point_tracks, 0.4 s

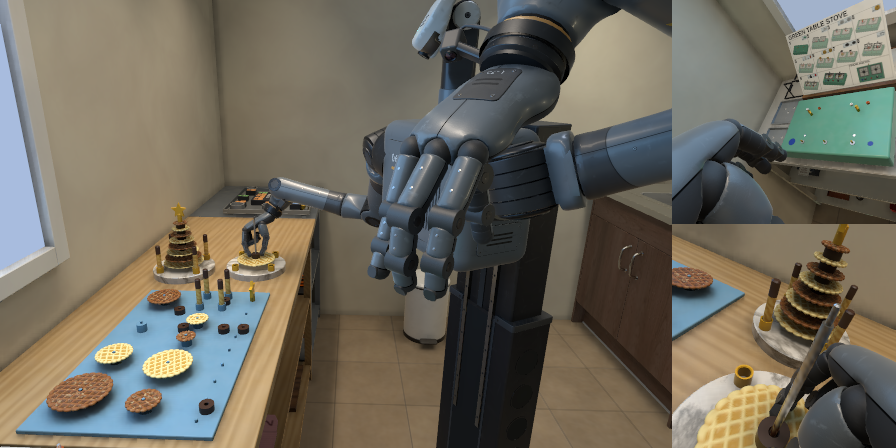R -265 93 1482, 4 100 -3, -100 4 -2, 12, tips 17 25 123, 25 63 125, 6 45 63, -14 43 56. L 82 17 346, -1 95 30, 73 -20 66, 96, tips 17 13 122, 29 -106 123, 6 -107 125, -18 -107 121. Base. Camera 596, 1 -95 -30
0: (252.9, 214.7, 1.485)
1: (259.0, 251.0, 1.482)
2: (249.2, 251.4, 1.482)
3: (0.017, 0.025, 0.123)
4: (0.025, 0.063, 0.125)
5: (0.006, 0.045, 0.063)
6: (-0.014, 0.043, 0.056)
10: (455.9, 80.8, 0.310)
11: (481.1, 228.9, 0.384)
12: (393.7, 264.6, 0.308)
13: (0.017, 0.013, 0.122)
14: (0.029, -0.106, 0.123)
15: (0.006, -0.107, 0.125)
16: (-0.018, -0.107, 0.121)
base: (0.000, 0.000, 0.000)

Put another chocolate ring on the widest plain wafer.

0: (253.1, 215.2, 1.486)
1: (257.2, 251.6, 1.482)
2: (251.1, 251.8, 1.482)
3: (0.017, 0.028, 0.123)
4: (0.025, 0.060, 0.124)
5: (0.006, 0.044, 0.064)
10: (456.1, 81.0, 0.310)
11: (481.3, 229.1, 0.384)
12: (393.9, 264.8, 0.308)
